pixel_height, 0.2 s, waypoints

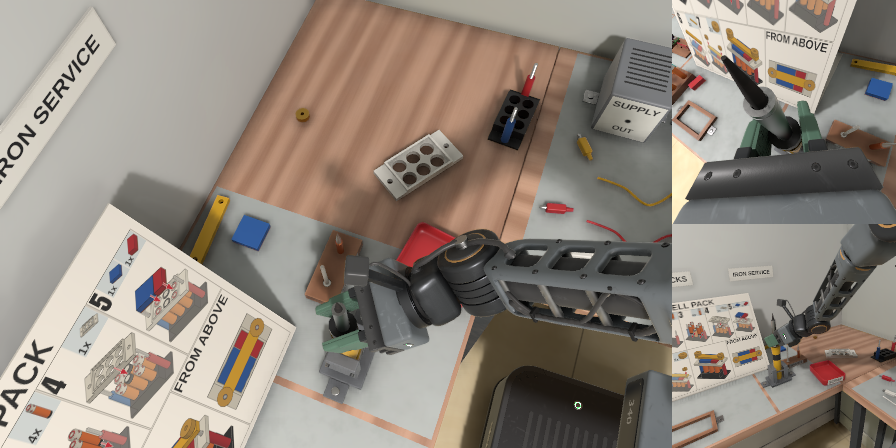R -53 655 160, -86 47 -18, -21 0 98, 34. Camera 828, -7 91 41, 100 8 0

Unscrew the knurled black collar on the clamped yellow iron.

R335330174500459501491
